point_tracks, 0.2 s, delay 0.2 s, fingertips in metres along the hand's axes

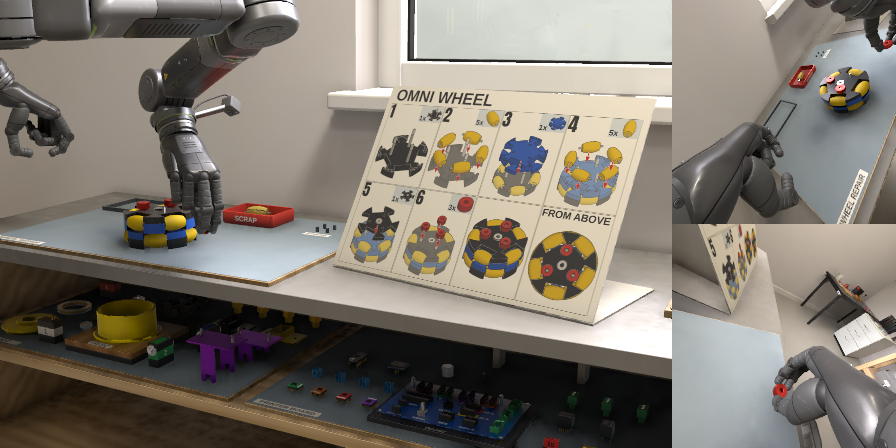R -203 -1 1350, 1 98 22, 47 19 -86, 13, tips 15 33 124, 24 61 126, 6 61 124, -10 43 56, -22 42 51. L -513 -113 1530, 0 98 22, -85 12 -51, 14, tips 17 -27 106, 17 -67 108, 6 -44 74, -10 -40 66, -21 -39 60. Base. Camera 361, -1 -98 -22
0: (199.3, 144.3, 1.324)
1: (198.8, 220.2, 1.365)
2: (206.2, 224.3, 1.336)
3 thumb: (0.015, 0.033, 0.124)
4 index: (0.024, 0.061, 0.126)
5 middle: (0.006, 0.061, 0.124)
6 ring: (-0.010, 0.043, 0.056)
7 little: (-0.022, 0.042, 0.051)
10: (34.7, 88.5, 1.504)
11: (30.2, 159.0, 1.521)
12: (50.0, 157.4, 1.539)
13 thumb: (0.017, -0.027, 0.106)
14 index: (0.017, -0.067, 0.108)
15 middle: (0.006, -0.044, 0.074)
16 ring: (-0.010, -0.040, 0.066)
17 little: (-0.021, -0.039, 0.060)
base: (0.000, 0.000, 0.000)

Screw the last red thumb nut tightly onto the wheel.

0: (198.9, 134.2, 1.321)
1: (199.8, 211.3, 1.356)
2: (204.4, 213.7, 1.339)
3 thumb: (0.017, 0.044, 0.121)
4 index: (0.022, 0.054, 0.123)
5 middle: (0.006, 0.058, 0.123)
7 little: (-0.021, 0.042, 0.051)
10: (34.7, 88.4, 1.504)
11: (30.2, 158.9, 1.521)
12: (49.9, 157.3, 1.539)
